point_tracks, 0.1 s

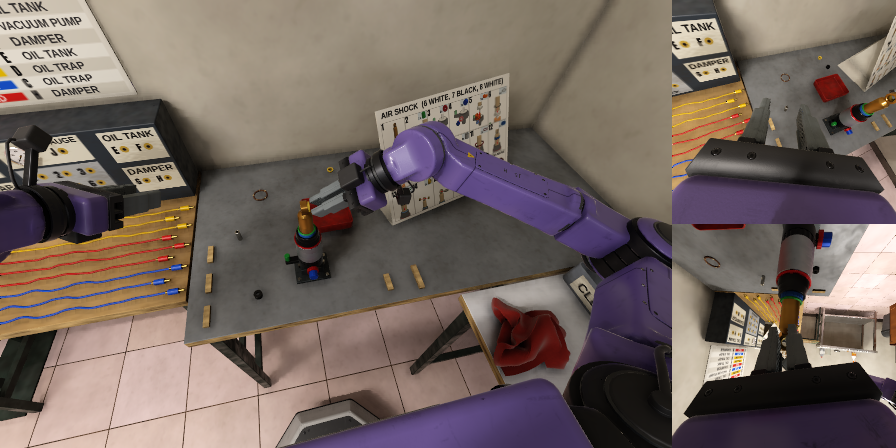R -31 -35 551, -78 36 50, 19 91 -36, 13. L -325 -46 489, 23 -23 94, 95 24 -18, 39. Base. Camera 651, 0 -60 -80
0: (373.1, 176.2, 0.491)
1: (317.2, 196.9, 0.557)
2: (320.2, 212.5, 0.545)
10: (58.3, 209.2, 0.375)
11: (154.3, 199.5, 0.483)
12: (124.7, 191.7, 0.494)
base: (0.000, 0.000, 0.000)

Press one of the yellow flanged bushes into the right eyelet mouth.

0: (372.3, 176.2, 0.490)
1: (316.4, 196.8, 0.556)
2: (319.4, 212.6, 0.544)
10: (58.2, 209.1, 0.375)
11: (154.2, 199.3, 0.483)
12: (124.6, 191.6, 0.494)
